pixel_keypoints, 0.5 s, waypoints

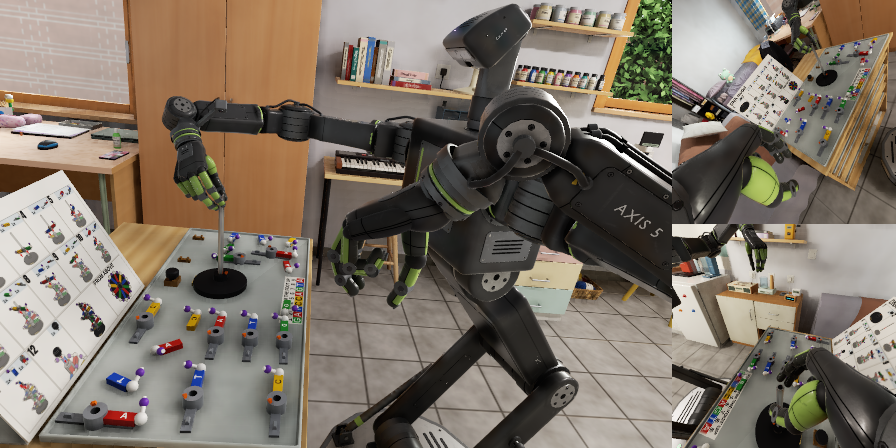R -255 -54 928, 45 83 34, 1 38 -93, 32, tips 15 23 124, 24 70 125, 6 70 125, -10 40 66, -22 39 59. L 44 72 473, -12 92 37, 88 27 -39, 31, tips 15 -24 125, 24 -70 126, 6 -70 125, -10 -40 66, -21 -39 59. Base. Camera 547, 11 -92 -37

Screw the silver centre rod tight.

R353390500386457496381467504t500503500i500495500m500495500r500500500l500500499 L556442501t500500500i501500500m500499500r500500500l499500499 B500500500
